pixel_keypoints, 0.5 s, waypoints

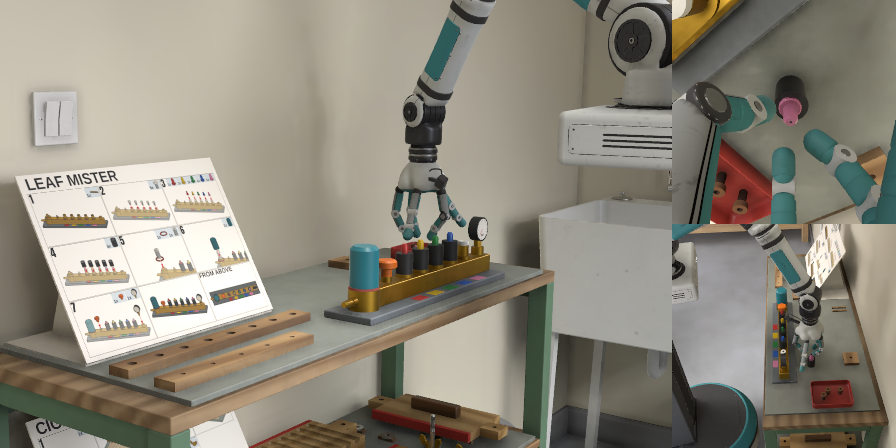R 177 18 2072, -1 99 16, -81 -10 58, 30, tips 0 -23 146, 111 -36 131, 13 19 146, -14 19 146, -110 -35 132. Camera 441, 1 -99 -16

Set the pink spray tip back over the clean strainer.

R581448505591535504567530505t500500500i502499499m500500500r500500500l497499497
